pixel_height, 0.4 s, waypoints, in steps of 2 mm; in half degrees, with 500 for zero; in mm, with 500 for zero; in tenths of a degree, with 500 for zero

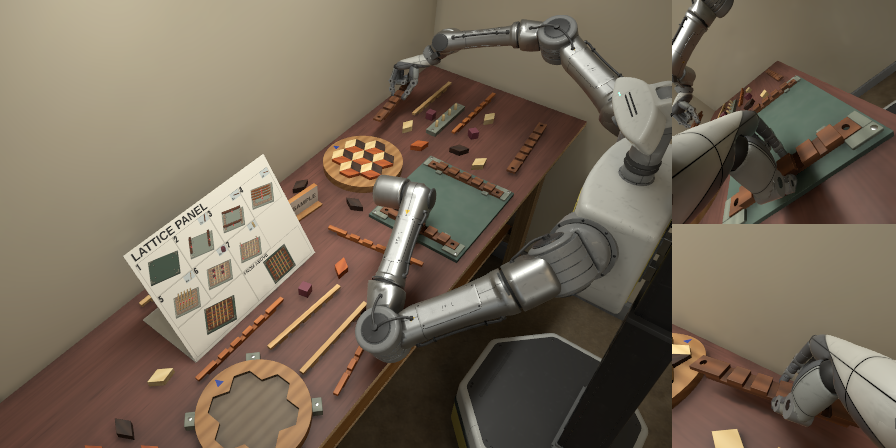R 187 1080 1653, -25 91 -32, -85 -5 53, 10, tips 16 33 133, 17 70 135, 7 48 71, -11 45 62. L 201 1137 1106, 4 100 5, -63 6 -77, 15, tips 15 -31 133, 16 -74 135, 7 -49 67, -11 -47 60. Base. Camera 1966, -1 71 70, 100 2 0

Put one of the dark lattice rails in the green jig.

R407097453499465500490t505542479i509454475m500501497r500500499 L418219425500499500509t499507501i499496500m500501511r500503510 B500500500
